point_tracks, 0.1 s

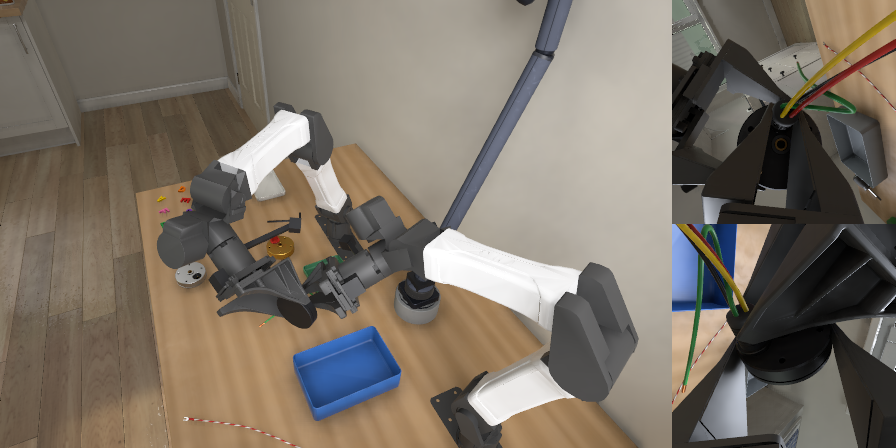R -70 135 725, 59 80 -10, 48 -45 -75, 72. L -62 127 755, -86 51 7, 51 83 22, 18. Camera 791, 0 -76 -65
0: (252.2, 246.0, 0.737)
1: (282.6, 311.8, 0.759)
2: (305.0, 294.8, 0.690)
10: (358.7, 261.3, 0.746)
11: (305.4, 304.8, 0.759)
12: (293.6, 287.3, 0.751)

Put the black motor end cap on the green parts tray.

0: (251.9, 246.7, 0.736)
1: (282.5, 312.5, 0.754)
2: (303.6, 296.4, 0.691)
10: (357.7, 261.9, 0.745)
11: (303.0, 303.6, 0.756)
12: (294.2, 290.7, 0.750)
